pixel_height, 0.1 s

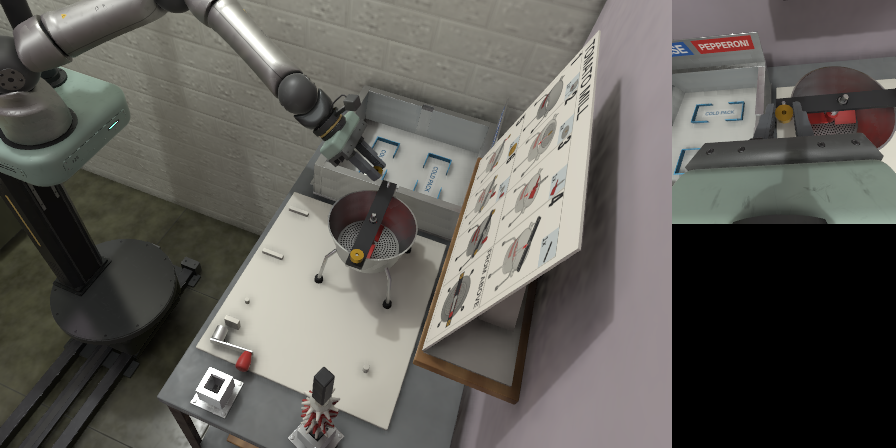R 136 712 729, 76 58 -30, -36 0 -93, 25. Base. Camera 918, 6 78 63, 100 -7 0

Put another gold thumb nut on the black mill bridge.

R375168206500500499476 B500500500
